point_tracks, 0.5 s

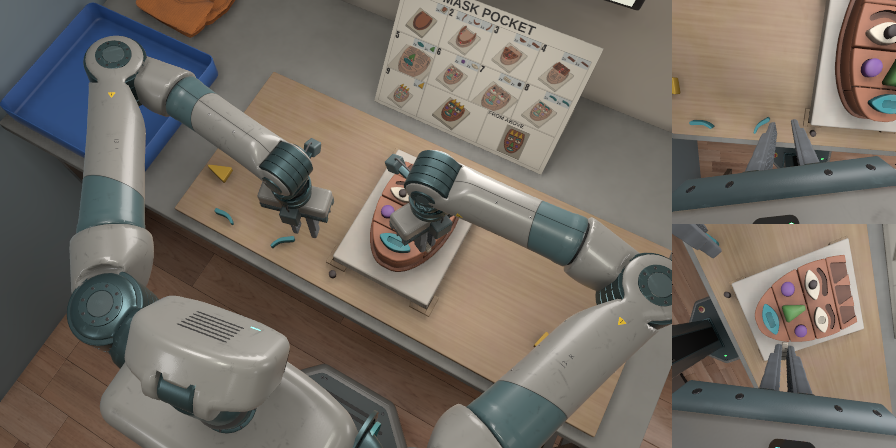R 168 34 1182, 8 39 92, 85 -51 14, 10. L -61 9 1271, 8 39 92, 95 24 -18, 28. Base. Camera 1264, -8 -39 -92
0: (427.2, 215.1, 1.072)
1: (417.4, 244.9, 1.180)
2: (430.5, 236.6, 1.184)
10: (296.6, 202.8, 1.161)
11: (316.0, 230.1, 1.267)
12: (293.8, 224.6, 1.276)
base: (0.000, 0.000, 0.000)

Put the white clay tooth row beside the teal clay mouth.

0: (394.5, 208.1, 1.098)
1: (390.6, 239.6, 1.204)
2: (397.4, 228.1, 1.212)
10: (279.6, 212.9, 1.173)
11: (299.2, 242.3, 1.277)
12: (278.4, 231.2, 1.290)
